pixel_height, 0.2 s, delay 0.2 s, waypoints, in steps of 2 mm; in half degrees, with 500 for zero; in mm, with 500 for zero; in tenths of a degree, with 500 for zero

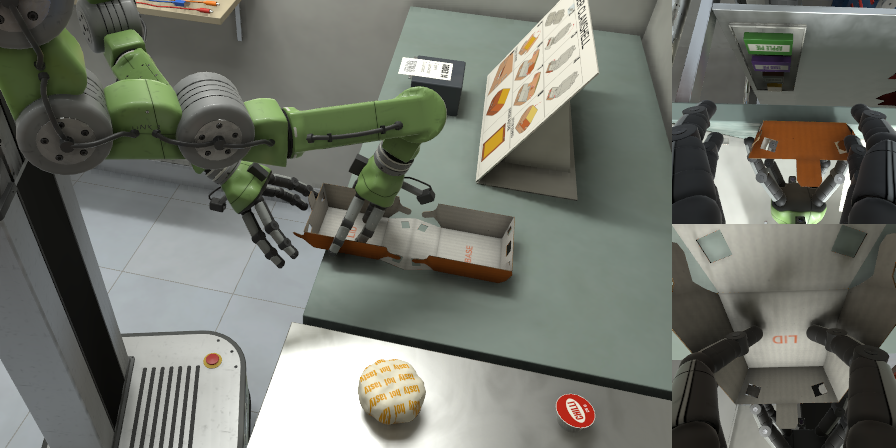R 57 744 805, -32 94 8, -24 0 -97, 42, tips 19 -28 146, 18 30 147, -18 79 144, -18 -76 145. L -43 751 800, 75 64 -18, 23 0 97, 126, tips 18 73 146, 18 -74 146, -18 -74 146, -18 75 147. Base. Camera 1616, 2 68 73, 100 -3 0

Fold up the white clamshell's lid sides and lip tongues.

R352225433501500500501t500499500i500500501m500489505r500509503 L300227432500500500500t500500500i500500500m500500500r500499500 B500500500
